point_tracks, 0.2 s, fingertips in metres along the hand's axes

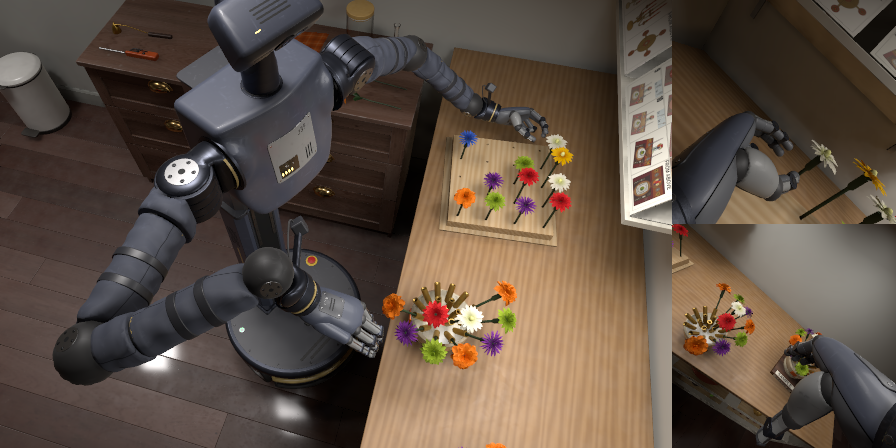R 11 179 876, 1 54 84, 98 16 -11, 96, tips 15 -12 123, 21 106 124, 4 106 125, -13 107 122, -28 104 102. L 608 -268 1518, 49 80 -33, -87 44 -22, 28, tips 15 -25 124, 24 -68 125, 6 -68 125, -10 -40 66, -22 -39 60. Base. Camera 2076, -1 -54 -84
0: (341.3, 297.3, 0.776)
1: (308.6, 319.9, 0.883)
2: (374.1, 332.3, 0.870)
3 thumb: (0.015, -0.012, 0.123)
4 index: (0.021, 0.106, 0.124)
5 middle: (0.004, 0.106, 0.125)
6 ring: (-0.013, 0.107, 0.122)
7 little: (-0.028, 0.104, 0.102)
10: (512.6, 105.0, 1.558)
11: (530.7, 137.2, 1.512)
12: (543.0, 130.8, 1.523)
13 thumb: (0.015, -0.025, 0.124)
14 index: (0.024, -0.068, 0.125)
15 middle: (0.006, -0.068, 0.125)
16 ring: (-0.010, -0.040, 0.066)
17 little: (-0.022, -0.039, 0.060)
base: (0.000, 0.000, 0.000)

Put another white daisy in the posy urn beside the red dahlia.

0: (341.4, 297.5, 0.775)
1: (308.7, 320.0, 0.883)
2: (374.2, 332.4, 0.870)
10: (517.6, 108.9, 1.549)
11: (535.9, 141.4, 1.503)
12: (548.3, 134.9, 1.514)
17 little: (-0.021, -0.039, 0.060)
